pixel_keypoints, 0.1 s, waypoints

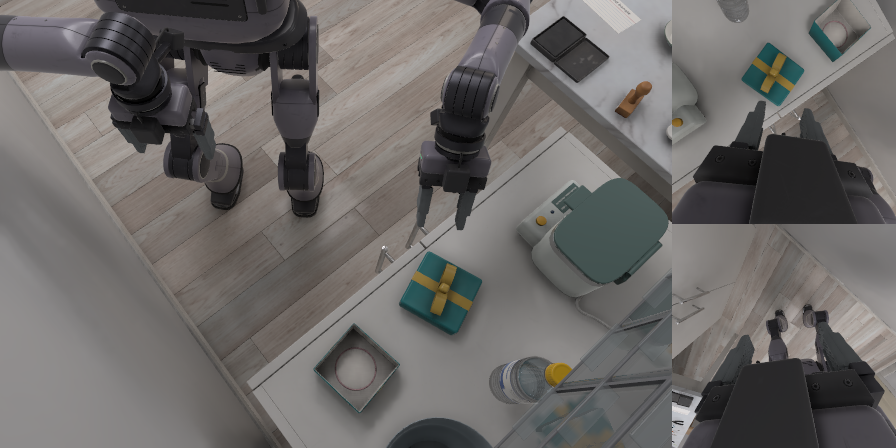R -242 -120 745, -1 36 93, -99 -10 3, 94. L 166 -10 783, -5 79 61, -100 -8 1, 51. Camera 873, 1 -36 -93

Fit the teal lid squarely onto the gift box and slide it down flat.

R312309500 L624439533588530527631535527
